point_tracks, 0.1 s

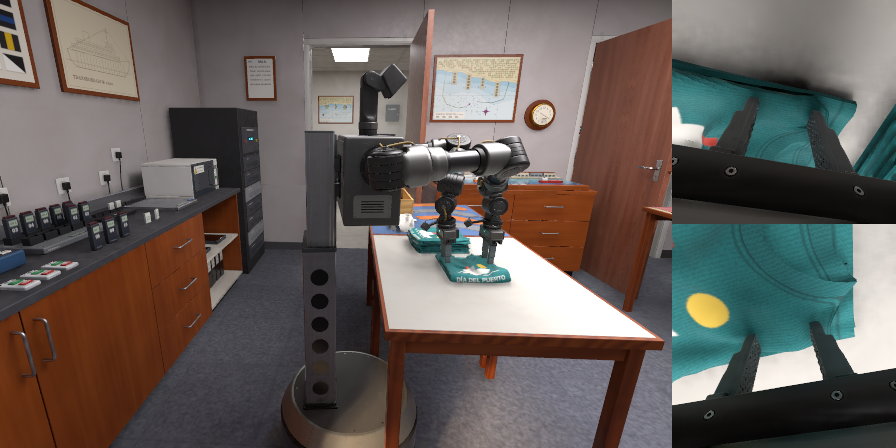R 581 130 1307, 0 96 27, 6 -27 96, 51. L 423 126 1318, 8 96 27, 5 -27 96, 50. Base. Camera 509, 0 -96 -27
0: (490.5, 226.8, 1.275)
1: (490.0, 260.3, 1.273)
2: (483.2, 253.6, 1.341)
10: (445.0, 226.0, 1.285)
11: (442.3, 252.5, 1.351)
12: (447.1, 259.1, 1.284)
base: (0.000, 0.000, 0.000)

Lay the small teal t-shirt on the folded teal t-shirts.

0: (490.3, 228.7, 1.276)
1: (489.9, 262.2, 1.274)
2: (483.1, 255.4, 1.342)
10: (445.1, 227.6, 1.286)
11: (442.5, 254.1, 1.352)
12: (447.2, 260.8, 1.285)
